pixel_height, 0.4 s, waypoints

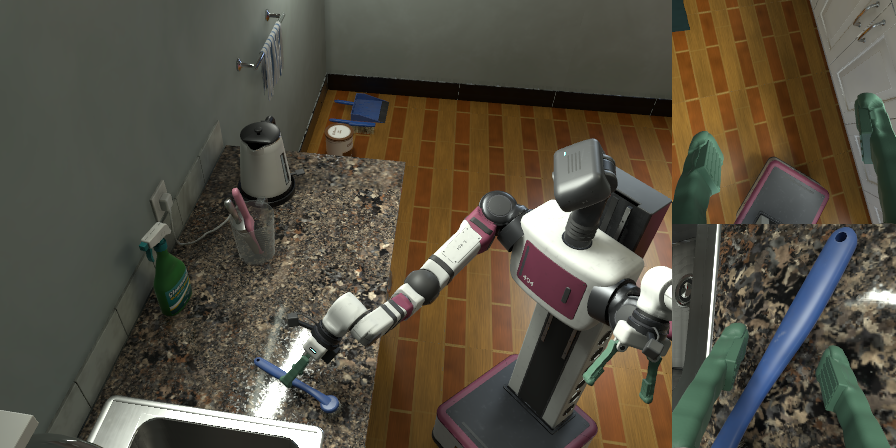R -113 1208 761, -59 76 -26, 32 52 79, 54. L 522 1022 610, -32 83 -47, -95 -26 19, 100. Camera 1243, -1 69 72, 100 1 0

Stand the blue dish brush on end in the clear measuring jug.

R292373034500500500477 L617386220
